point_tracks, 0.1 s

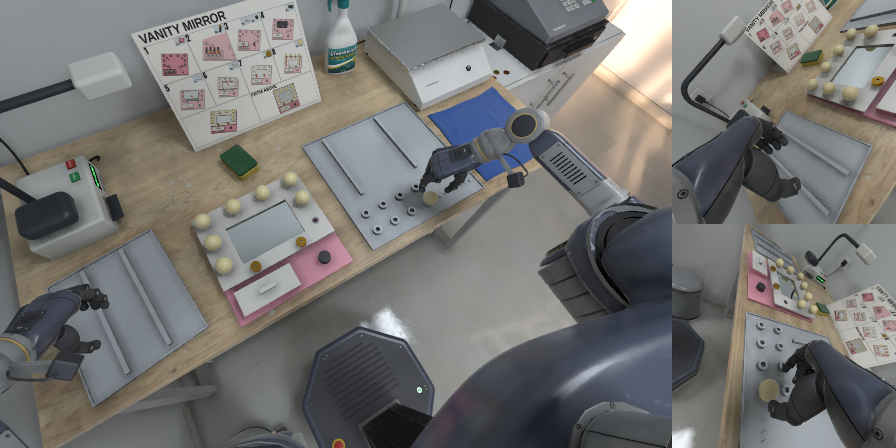R 250 -88 775, -4 44 90, -100 -1 -4, 30, tips 15 15 124, 15 78 125, 7 43 74, -10 40 66, -21 39 60. L -412 172 533, -3 44 90, 17 89 -43, 52, tips 15 -14 124, 20 -79 125, 4 -81 126, -13 -81 122, -28 -82 109. Base. Camera 1611, 3 -44 -90
0: (453.0, 158.1, 0.667)
1: (444.6, 188.1, 0.776)
2: (424.8, 187.9, 0.774)
3: (0.015, 0.015, 0.124)
4: (0.015, 0.078, 0.125)
5: (0.007, 0.043, 0.074)
6: (-0.010, 0.040, 0.066)
7: (-0.021, 0.039, 0.060)
10: (37.5, 309.9, 0.425)
11: (92.2, 344.6, 0.518)
12: (98.8, 302.0, 0.548)
13: (0.015, -0.014, 0.124)
14: (0.020, -0.079, 0.125)
15: (0.004, -0.081, 0.126)
16: (-0.013, -0.081, 0.122)
17: (-0.028, -0.082, 0.109)
base: (0.000, 0.000, 0.000)

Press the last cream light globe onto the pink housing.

0: (453.3, 158.6, 0.670)
1: (445.1, 188.5, 0.778)
2: (425.2, 188.3, 0.776)
3: (0.015, 0.016, 0.124)
7: (-0.021, 0.039, 0.059)
10: (37.3, 309.8, 0.425)
11: (92.1, 344.4, 0.518)
12: (98.7, 301.9, 0.548)
14: (0.021, -0.080, 0.125)
